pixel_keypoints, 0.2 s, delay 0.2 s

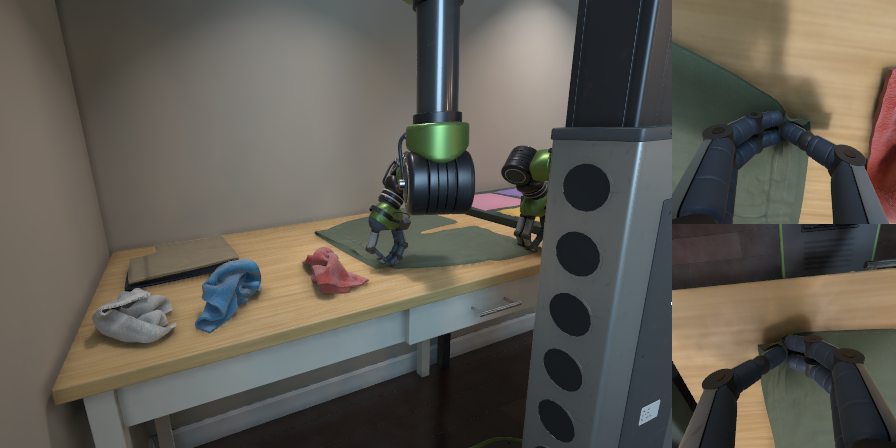R 534 60 1020, 4 96 26, -91 14 -38, 0, tips 0 -6 139, 12 9 142, -12 9 142. L 129 94 962, 5 96 26, -91 15 -39, 0, tips 0 6 138, 12 -10 142, -12 -9 142. Base. Camera 1184, -5 -96 -26

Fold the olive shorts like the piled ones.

R697468498698530501687534495t500488506i500508504m500509504 L551486502545555499556551505t500512507i500492504m500492504 B500500500
